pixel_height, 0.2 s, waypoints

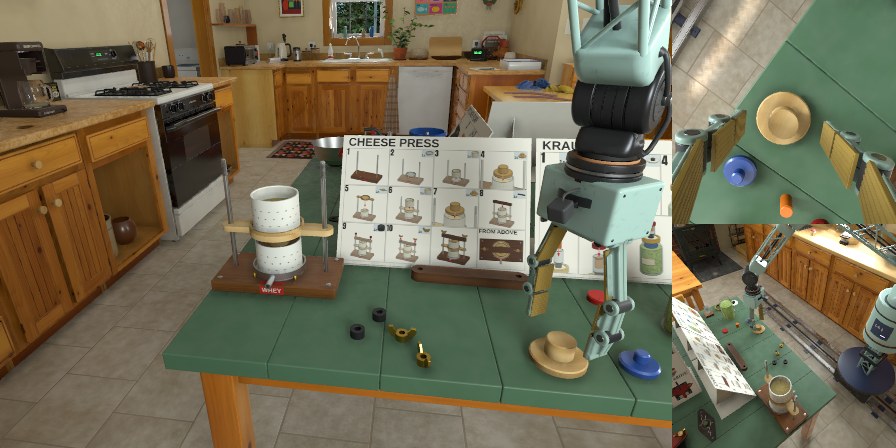R 346 417 553, 0 100 0, -36 0 93, 101. Base. Camera 491, -1 40 91, 100 2 0

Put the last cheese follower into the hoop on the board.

R562330057500500500465 B500500500
